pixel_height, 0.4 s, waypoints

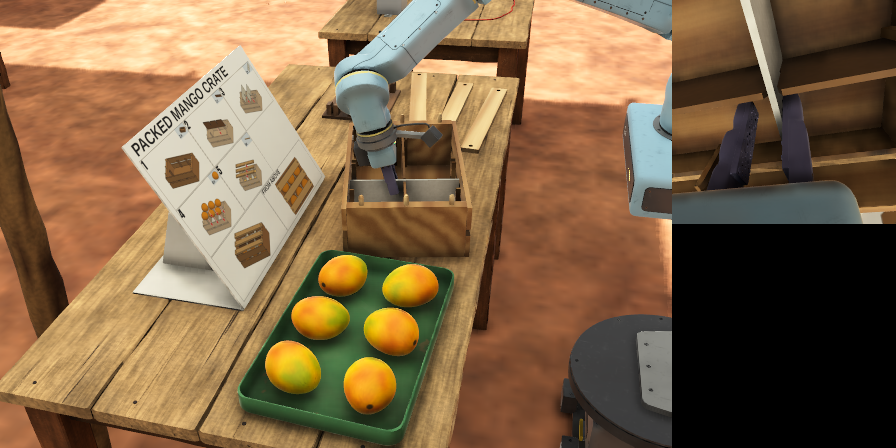R 71 636 1100, 26 97 -2, -6 0 -100, 21. Camera 708, -2 54 84, 100 4 0

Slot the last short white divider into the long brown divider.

R392181080500500500501
